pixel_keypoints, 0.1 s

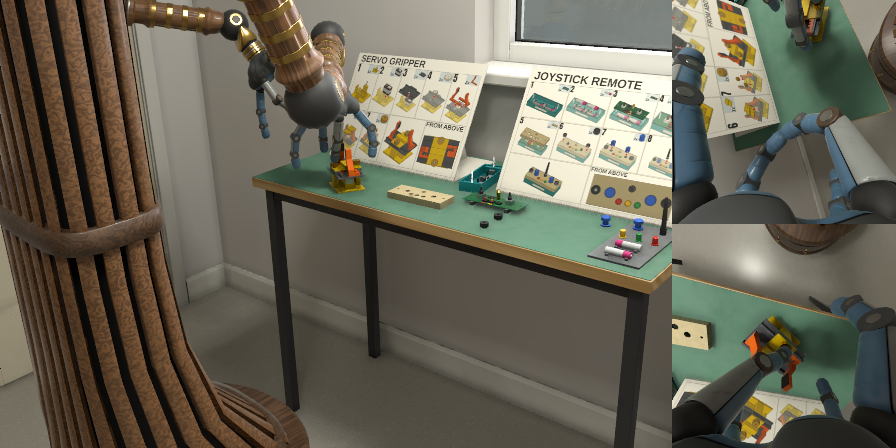R -3 -165 1885, 6 93 37, -29 -34 90, 72, tips 0 3 177, 95 0 179, 0 95 179, -94 0 179. L -101 -311 2087, 61 79 6, -38 36 -85, 0, tips 0 8 162, 131 0 169, 0 -8 162, -131 0 169. Base. Camera 629, -6 -93 -37

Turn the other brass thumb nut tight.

R495330502494411500501393504t500497501i500500500m500499501r500500500 L435274500460329500463326500t500498499i500500500m500503498r500500500 B500500500
